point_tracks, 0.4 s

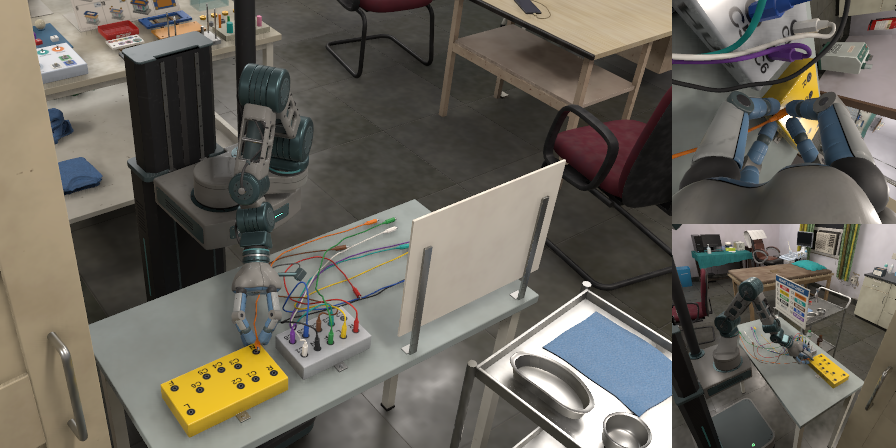R -169 242 1724, 3 97 -22, -64 -15 -75, 18, tips 0 -20 157, 17 0 155, 0 17 155, -27 0 160. Base. Camera 1289, 5 -80 -60
0: (255.5, 280.4, 1.751)
1: (262.4, 336.1, 1.739)
2: (249.7, 335.3, 1.710)
3: (0.000, -0.020, 0.157)
4: (0.017, 0.000, 0.155)
5: (0.000, 0.017, 0.155)
6: (-0.027, 0.000, 0.160)
base: (0.000, 0.000, 0.000)

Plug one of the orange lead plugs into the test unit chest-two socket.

0: (255.4, 280.9, 1.756)
1: (260.3, 336.3, 1.739)
2: (251.8, 335.8, 1.719)
3: (0.000, -0.011, 0.158)
4: (0.012, 0.000, 0.158)
5: (0.000, 0.012, 0.158)
6: (-0.013, 0.000, 0.157)
base: (0.000, 0.000, 0.001)
